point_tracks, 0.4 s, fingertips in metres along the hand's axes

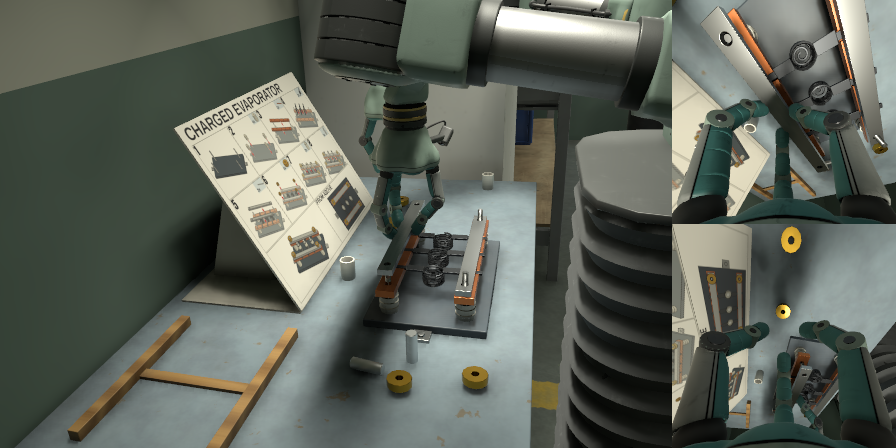R 100 -100 1039, 8 92 39, 80 18 -57, 40, tips 0 -28 147, 25 14 147, -24 14 147. L 103 1 877, 6 92 40, 95 7 -30, 29, tips 0 15 147, 21 -16 147, -22 -15 147. Base. Camera 1289, -8 -92 -39
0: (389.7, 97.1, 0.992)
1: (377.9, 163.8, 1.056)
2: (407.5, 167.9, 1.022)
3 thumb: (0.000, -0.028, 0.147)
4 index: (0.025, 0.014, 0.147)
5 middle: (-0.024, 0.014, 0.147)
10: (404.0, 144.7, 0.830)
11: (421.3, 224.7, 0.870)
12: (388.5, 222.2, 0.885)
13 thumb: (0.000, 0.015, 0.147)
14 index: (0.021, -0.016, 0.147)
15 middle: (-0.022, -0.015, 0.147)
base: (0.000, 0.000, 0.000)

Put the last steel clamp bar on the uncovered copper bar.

0: (389.7, 97.1, 0.992)
1: (378.0, 163.7, 1.056)
2: (407.5, 167.9, 1.022)
3 thumb: (0.000, -0.027, 0.146)
4 index: (0.025, 0.014, 0.146)
10: (404.0, 152.0, 0.834)
11: (416.2, 230.9, 0.877)
12: (393.4, 229.1, 0.887)
13 thumb: (0.000, -0.006, 0.135)
14 index: (0.018, -0.001, 0.143)
15 middle: (-0.019, -0.001, 0.143)
